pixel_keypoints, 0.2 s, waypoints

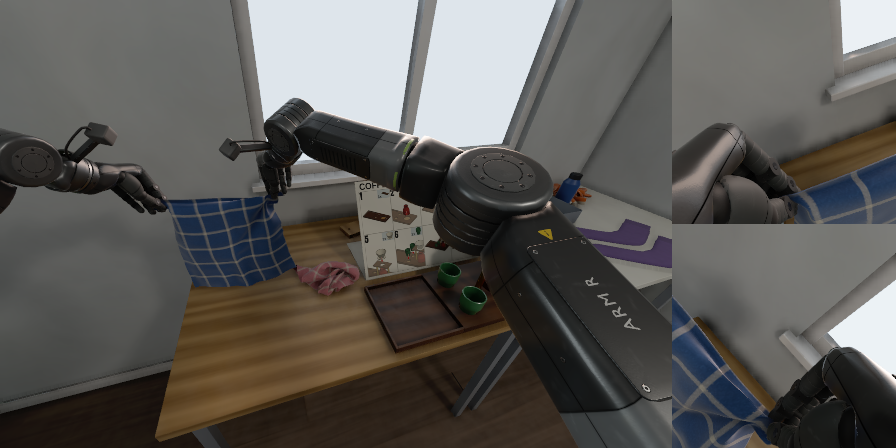R -151 -74 601, -6 73 68, -52 -60 60, 0, tips 15 42 124, 19 54 127, 4 51 126, -12 43 120, -27 49 109. L -379 -41 544, 35 62 70, 28 64 -71, 0, tips 13 -44 124, 22 -49 125, 3 -49 125, -12 -47 122, -28 -49 109. Base. Camera 1352, 1 -83 -55

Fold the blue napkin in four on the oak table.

R430382501438456501435449501t503527487i500480492m501491495r500500500l500500500 L271405499t506473486i498518491m502508496r500500500l500500500 B500500500
